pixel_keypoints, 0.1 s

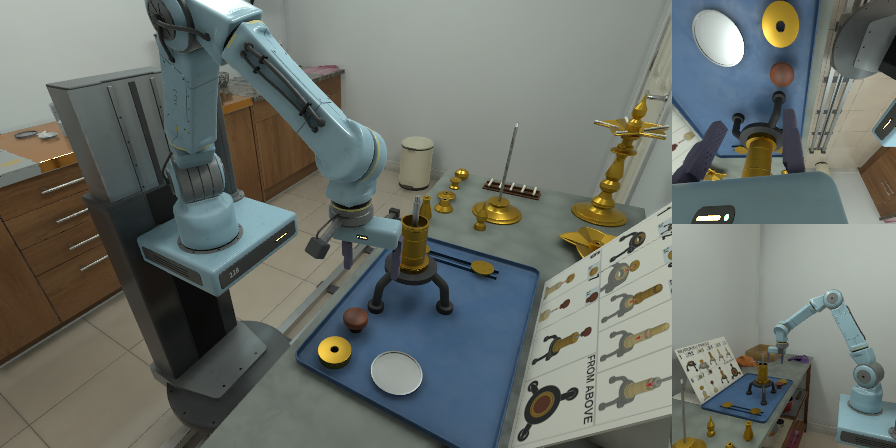R 26 64 627, 3 85 53, -93 -17 32, 69. Base. Camera 552, -3 -85 -52

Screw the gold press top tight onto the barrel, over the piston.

R494515500522607509471598490 B500500500
